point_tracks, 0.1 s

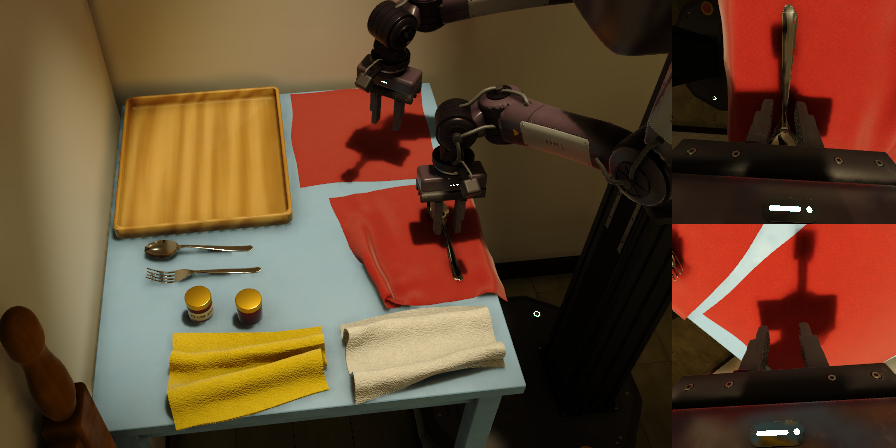R 96 -198 1432, 0 66 75, -88 -35 31, 33. L 197 3 1338, 2 78 63, -99 9 -7, 24. Base. Camera 1039, 0 -66 -75
0: (388.7, 67.1, 1.342)
1: (398.1, 123.0, 1.423)
2: (373.0, 114.4, 1.440)
10: (451.0, 168.9, 1.263)
11: (433.8, 225.7, 1.336)
12: (458.2, 223.5, 1.339)
base: (0.000, 0.000, 0.000)

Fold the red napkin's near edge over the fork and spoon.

10: (451.8, 162.4, 1.255)
11: (434.4, 219.9, 1.329)
12: (459.0, 217.7, 1.332)
